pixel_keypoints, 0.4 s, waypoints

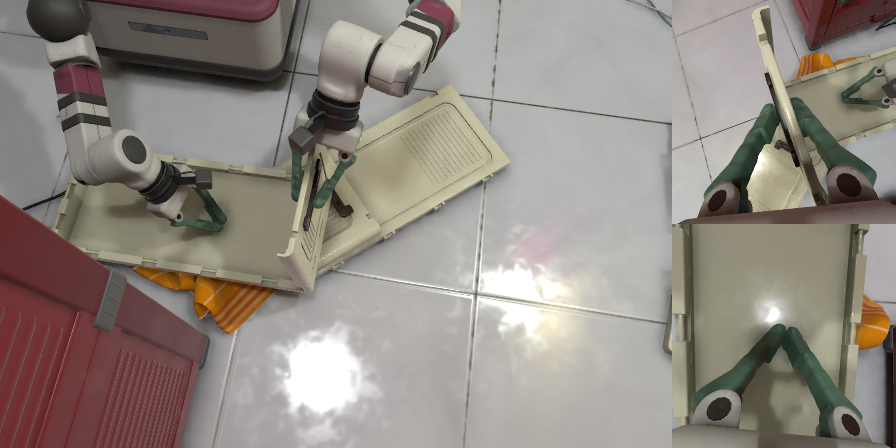R -211 -4 1008, 52 46 72, -36 88 -31, 0. L -37 -44 828, -26 80 54, -95 -32 1, 14. Camera 1003, 0 -33 -94

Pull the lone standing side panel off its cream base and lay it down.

R330446509383489508378504508 L496341499467449499480455499
